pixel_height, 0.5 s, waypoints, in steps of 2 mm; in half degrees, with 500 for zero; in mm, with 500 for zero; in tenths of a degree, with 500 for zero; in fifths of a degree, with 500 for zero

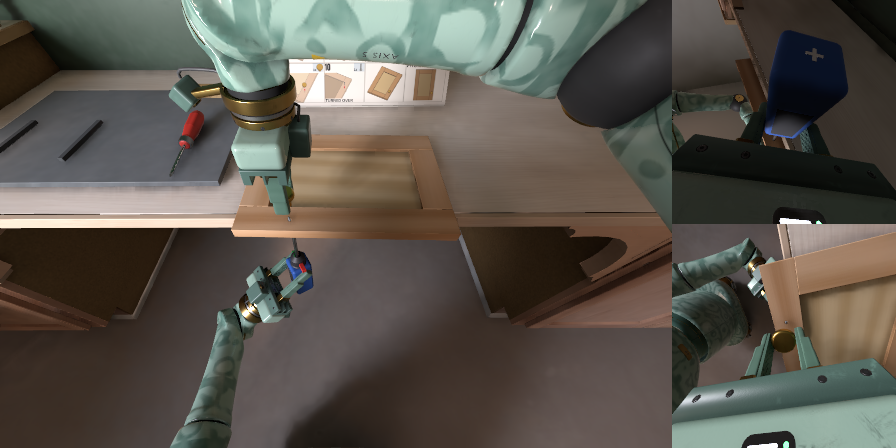R -74 259 247, -1 100 0, 0 0 100, 31. L -75 469 248, 72 -55 42, -50 0 87, 42. Base. Head 0 53. Camera 1101, 0 80 60, 100 0 0

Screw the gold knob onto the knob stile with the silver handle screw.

R283195421500500500469 L299266312501500501489 B500500500
